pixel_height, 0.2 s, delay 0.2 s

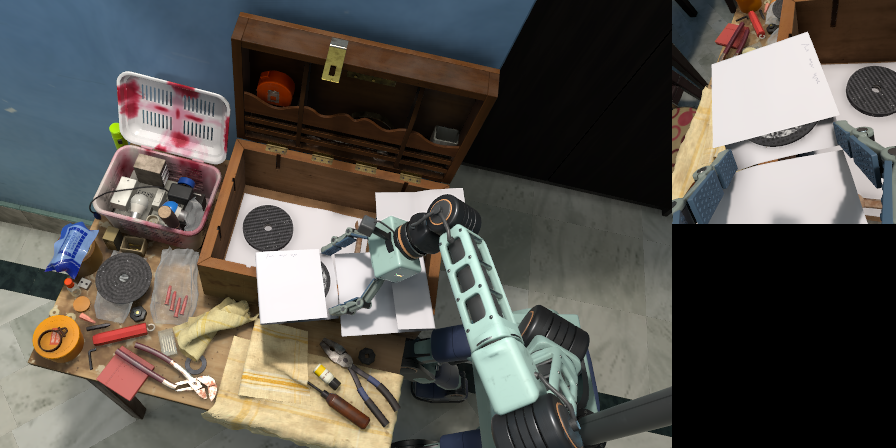R 114 1074 419, -61 79 -8, -13 1 99, 110. Camera 1240, 10 89 44, 99 -11 0

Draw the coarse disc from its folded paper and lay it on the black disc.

R323280164500502500498
